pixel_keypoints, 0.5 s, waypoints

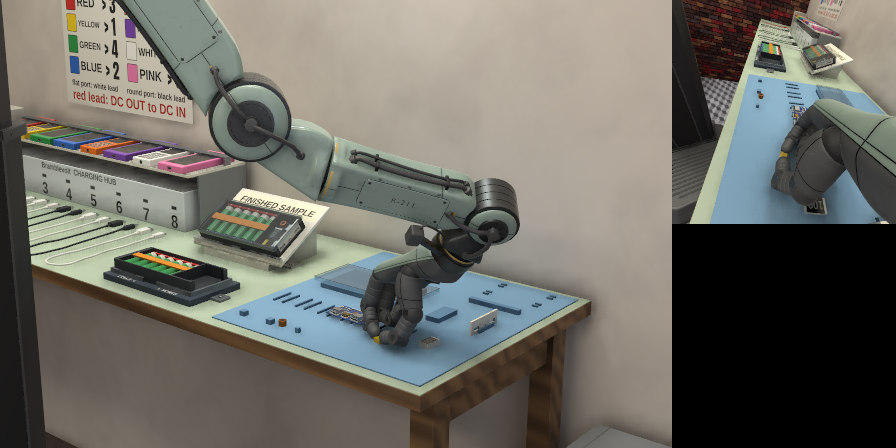R 62 168 1564, -30 95 10, -45 -24 86, 0, tips 23 41 129, 24 69 132, 8 52 89, -13 49 80. Camera 596, 0 -96 -28

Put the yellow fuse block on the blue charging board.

R558551493546674501540668499t500504497i501495497m500500494r500500494
